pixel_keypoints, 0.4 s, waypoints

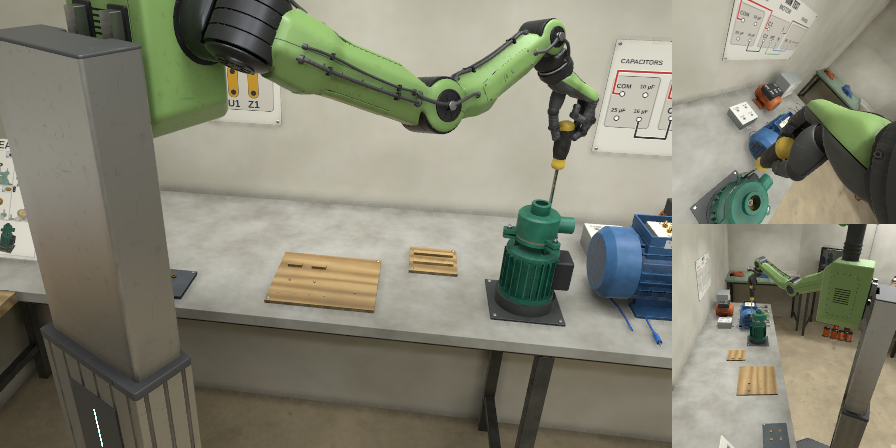R 474 -187 1216, -2 89 45, 97 -9 22, 23, tips 15 26 124, 23 65 125, 6 64 124, -10 43 56. Base. Camera 767, 2 -89 -46

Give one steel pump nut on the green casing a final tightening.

R742284481720364503733364495t501516496i499492498m500494498r500500500 B500500500
